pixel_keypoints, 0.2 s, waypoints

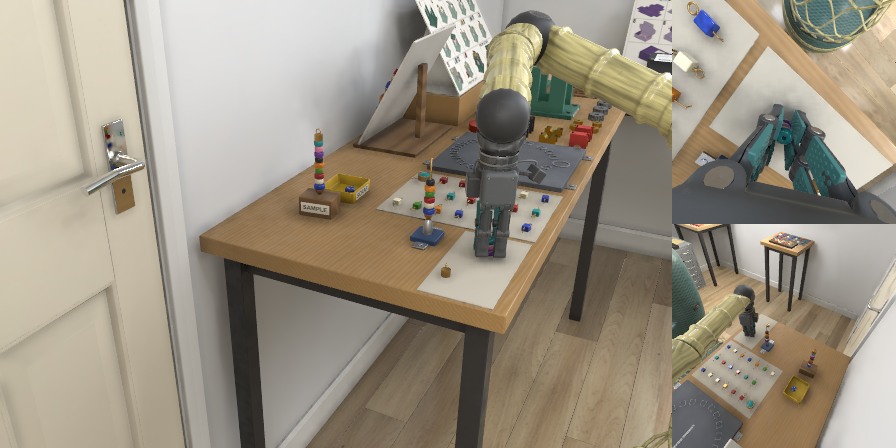R 268 35 1183, 1 90 43, -7 43 -90, 13. Base. Camera 569, -1 -90 -43

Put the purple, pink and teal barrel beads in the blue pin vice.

R659425496652515494653526498 B500500500
